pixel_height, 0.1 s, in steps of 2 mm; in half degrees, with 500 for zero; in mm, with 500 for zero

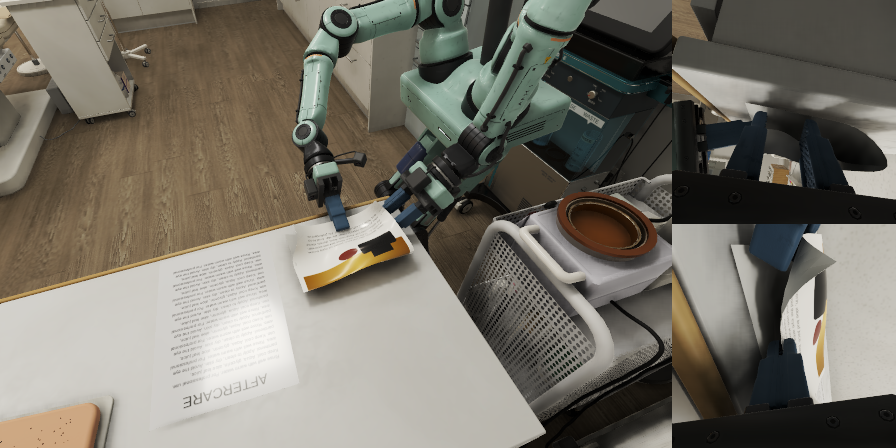R -5 513 460, 30 31 -90, 10 -95 -30, 2. L 87 504 462, -74 61 -29, 36 0 -93, 34. Camera 1308, -2 74 67, 100 3 0

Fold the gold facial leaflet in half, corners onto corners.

R340226395502500500498 L401212409506503485526
